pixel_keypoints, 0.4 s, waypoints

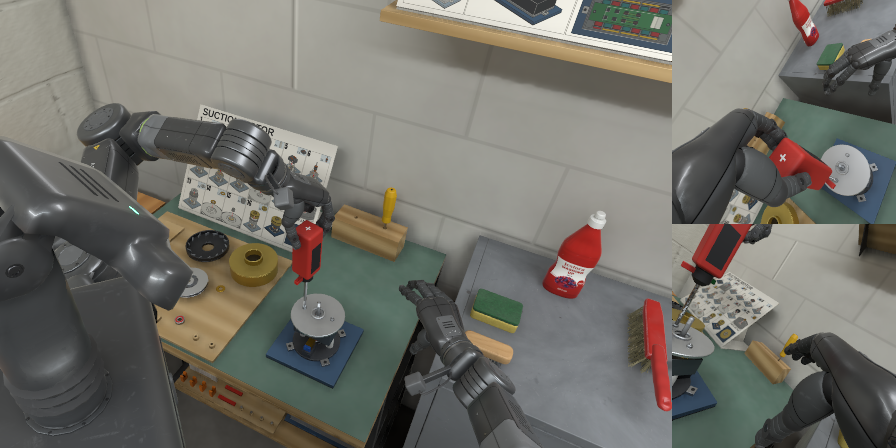R 144 184 911, -28 18 94, -12 -98 15, 96, tips 15 -12 123, 21 106 124, 4 106 125, -13 107 122, -28 104 102. L -51 17 847, -5 75 65, -86 30 -41, 34, tips 28 -19 124, 22 -70 125, 7 -64 124, -10 -43 55, -22 -42 50. Base. Camera 868, 7 -76 -64

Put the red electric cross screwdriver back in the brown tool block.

R603641500t500500500r500500500 L473432498462518502481508494t482457483i500522493m499514494r500500500l500500500 B500500500
